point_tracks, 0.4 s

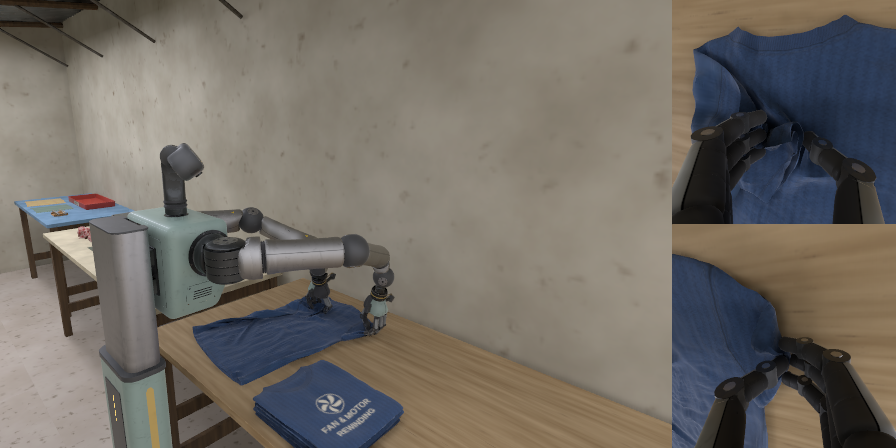R 126 397 1579, -19 90 40, 70 40 -59, 0, tips 0 -4 141, 23 4 144, 0 13 147, -23 3 143. L -66 349 1768, 1 80 61, 72 42 -56, 40, tips 0 29 145, 23 -28 147, 0 -28 147, -23 -28 146. Base. Camera 804, 1 -97 -24
0: (375.4, 302.0, 1.532)
1: (366.3, 326.7, 1.585)
2: (370.3, 329.6, 1.573)
3: (0.000, -0.004, 0.141)
4: (0.023, 0.004, 0.144)
5: (0.000, 0.013, 0.147)
6: (-0.023, 0.003, 0.143)
10: (318.5, 285.5, 1.695)
11: (324.5, 309.2, 1.751)
12: (314.6, 301.8, 1.785)
13: (0.000, 0.029, 0.145)
14: (0.023, -0.028, 0.147)
15: (0.000, -0.028, 0.147)
16: (-0.023, -0.028, 0.146)
base: (0.000, 0.000, 0.000)

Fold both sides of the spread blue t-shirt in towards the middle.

0: (375.3, 301.9, 1.532)
1: (366.3, 326.7, 1.585)
2: (370.3, 329.6, 1.573)
3: (0.000, 0.003, 0.138)
4: (0.023, 0.002, 0.143)
5: (0.000, 0.002, 0.143)
6: (-0.023, 0.003, 0.144)
10: (318.5, 281.4, 1.690)
11: (324.6, 305.4, 1.746)
12: (314.6, 297.9, 1.780)
13: (0.000, 0.030, 0.145)
14: (0.023, -0.029, 0.147)
15: (0.000, -0.029, 0.147)
16: (-0.023, -0.029, 0.146)
